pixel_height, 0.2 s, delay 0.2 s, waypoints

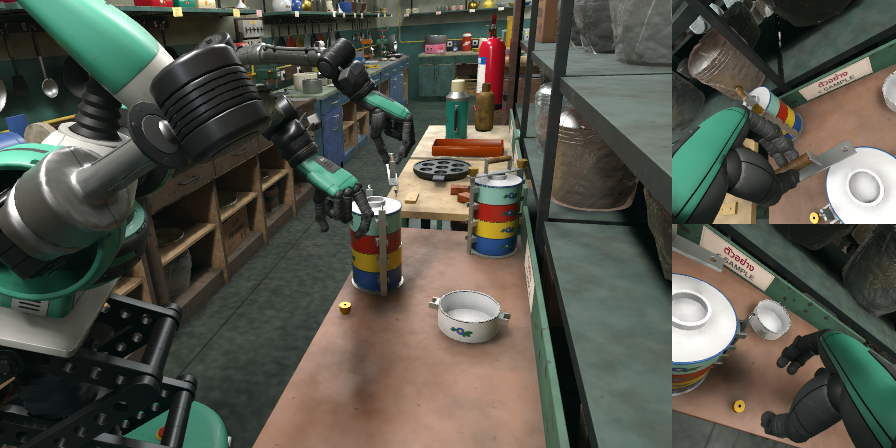R -8 332 787, 0 100 0, 91 0 -42, 53, tips 15 13 124, 24 81 125, 6 81 125, -10 40 66, -22 39 60. L 103 250 951, 1 100 1, -100 1 1, 7, tips 15 -33 124, 24 -54 125, 7 -55 125, -10 -42 56, -22 -42 51. Base. Camera 507, -2 38 92, 100 6 0

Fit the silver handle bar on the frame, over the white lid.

R342280071499513500501t500500500i500500500m500500500r500500500l500500500 L378167249500478501493t505473488i496514494m498513493r501501500l501502502 B500500500
